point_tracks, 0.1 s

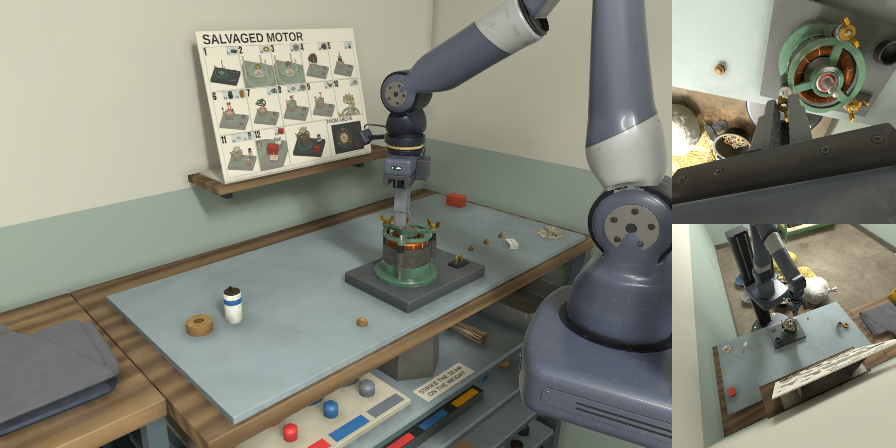R 119 -12 1004, 0 94 35, 33 -33 89, 12. Base. Camera 514, 0 -94 -35
0: (403.5, 151.4, 0.963)
1: (398.6, 219.5, 0.990)
2: (402.6, 213.8, 1.019)
base: (0.000, 0.000, 0.000)

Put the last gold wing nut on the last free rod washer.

0: (403.4, 152.9, 0.963)
1: (399.4, 219.8, 0.996)
2: (401.9, 216.2, 1.014)
